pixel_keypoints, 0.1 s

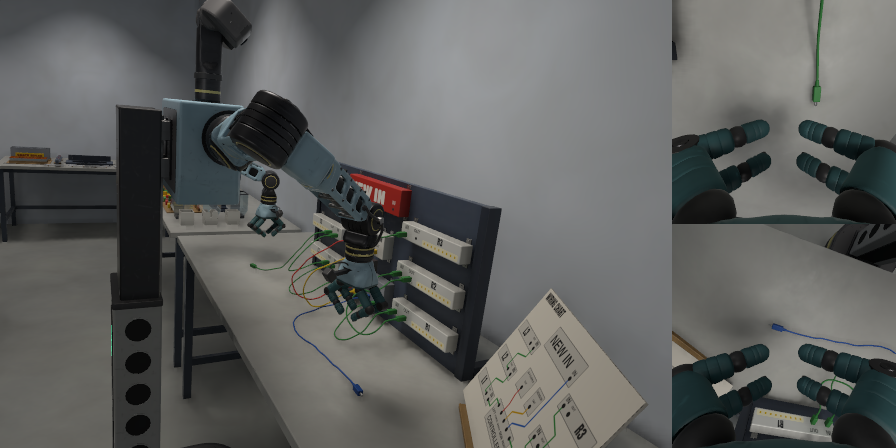R 36 199 1008, -8 97 24, -68 -23 70, 24, tips 19 -20 109, 19 20 109, -19 20 109, -19 -20 109. L -267 51 1826, -11 96 24, -77 7 -63, 24, tips 19 20 109, 19 -20 109, -19 -20 109, -19 20 109. Base. Camera 589, 9 -97 -22

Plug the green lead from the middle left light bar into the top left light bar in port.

R521559500524646498508633502t500499500i500500500m500500500r500500500 L430480493423526495431525491t500500500i500500500m500499500r500501500 B500500500
